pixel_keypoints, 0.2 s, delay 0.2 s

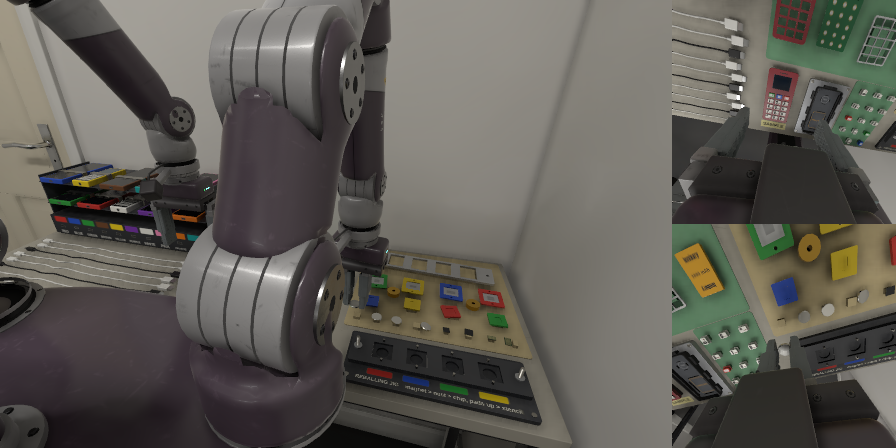R 37 135 584, -1 90 44, 93 17 -32, 19. L -271 31 605, -1 90 43, 98 10 -19, 94. Base. Camera 438, 1 -90 -44

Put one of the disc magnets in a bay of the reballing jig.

R523524494511606493528613496 L345432499384528500332517500 B500500500
